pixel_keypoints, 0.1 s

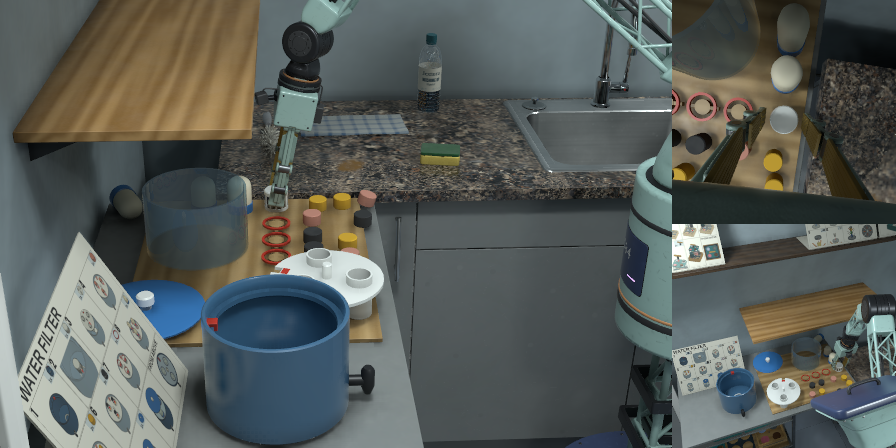R -128 -79 2178, -21 88 43, -6 -45 89, 72. Camera 946, 0 -90 -45

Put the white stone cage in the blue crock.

R451370500441453507441437493
